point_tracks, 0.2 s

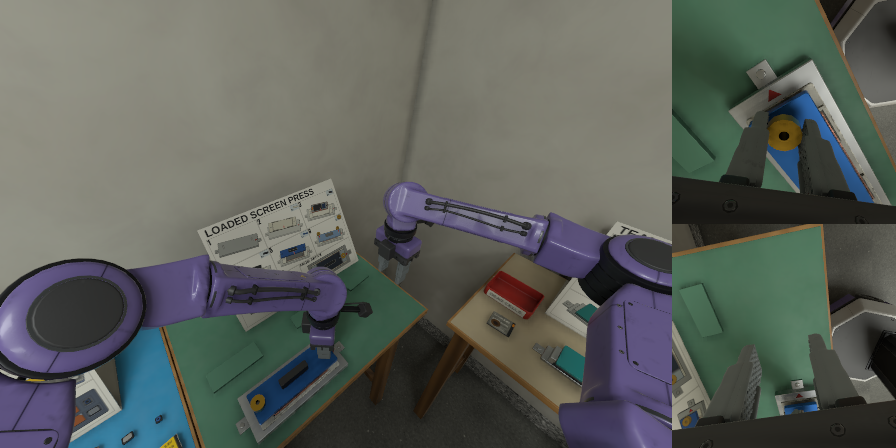R 140 119 652, 0 79 62, 64 47 -61, 44. L -26 290 618, -1 79 62, -6 61 -79, 29. Base. Camera 671, 0 -79 -62
0: (397.6, 234.0, 0.577)
1: (381.3, 263.2, 0.671)
2: (400.8, 278.1, 0.632)
10: (322.8, 316.2, 0.544)
11: (323.0, 355.3, 0.599)
12: (324.9, 335.0, 0.637)
base: (0.000, 0.000, 0.000)

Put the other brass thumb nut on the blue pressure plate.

0: (397.6, 234.0, 0.577)
1: (381.2, 263.2, 0.671)
2: (400.7, 278.1, 0.632)
10: (322.9, 317.8, 0.548)
11: (323.3, 354.5, 0.606)
12: (324.8, 338.0, 0.638)
